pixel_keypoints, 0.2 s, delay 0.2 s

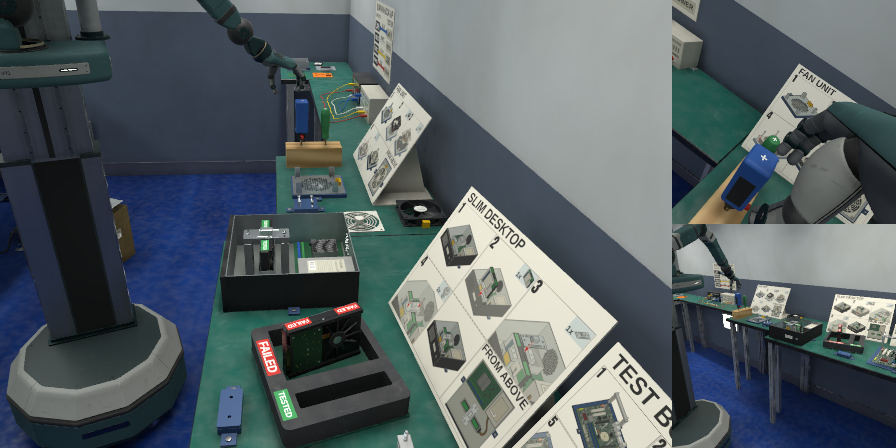R -159 -434 1648, 5 73 68, 97 -18 13, 57, tips 15 11 124, 21 83 126, 4 82 125. Base. Camera 661, 2 -88 -47

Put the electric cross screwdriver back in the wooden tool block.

R405249475406309476432292476t500500500i500501500m500500500 B500500500
